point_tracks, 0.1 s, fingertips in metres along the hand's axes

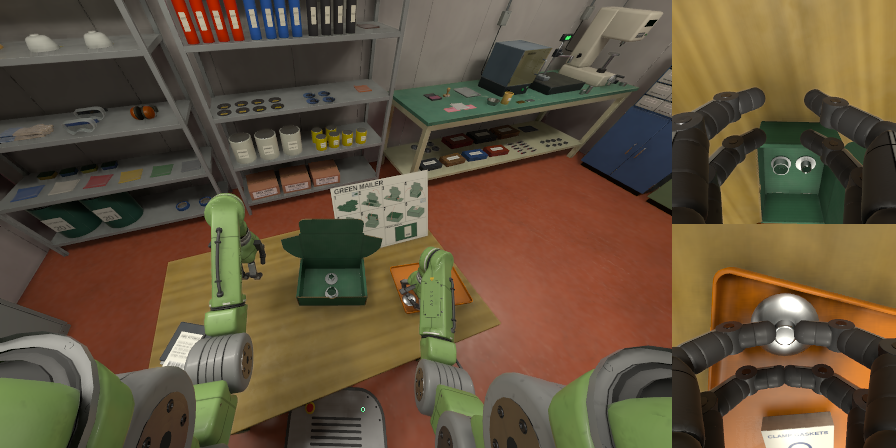R 289 276 839, -1 66 76, -42 -69 59, 10, tips 19 -12 130, 18 14 130, -18 6 129, -18 -6 129. L -254 137 705, -1 66 75, -1 -75 66, 29, tips 18 23 147, 18 -22 147, -18 -22 147, -18 22 146. Base. Camera 823, 0 -65 -76
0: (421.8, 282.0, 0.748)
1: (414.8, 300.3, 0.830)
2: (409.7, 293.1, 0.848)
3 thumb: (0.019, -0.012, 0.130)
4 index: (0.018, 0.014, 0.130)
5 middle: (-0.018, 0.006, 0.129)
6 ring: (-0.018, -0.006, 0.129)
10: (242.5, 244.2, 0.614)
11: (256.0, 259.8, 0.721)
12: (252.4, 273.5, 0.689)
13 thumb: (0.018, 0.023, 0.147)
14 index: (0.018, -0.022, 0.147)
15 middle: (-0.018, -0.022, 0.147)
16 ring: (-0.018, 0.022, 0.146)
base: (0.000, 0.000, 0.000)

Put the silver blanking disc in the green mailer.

0: (423.3, 279.2, 0.735)
1: (415.2, 296.8, 0.820)
2: (411.8, 292.0, 0.832)
3 thumb: (0.019, -0.005, 0.127)
4 index: (0.018, 0.004, 0.125)
5 middle: (-0.018, -0.002, 0.124)
6 ring: (-0.018, 0.002, 0.124)
10: (242.6, 244.2, 0.614)
11: (256.0, 259.7, 0.721)
12: (252.4, 273.5, 0.689)
13 thumb: (0.018, 0.022, 0.147)
14 index: (0.018, -0.022, 0.146)
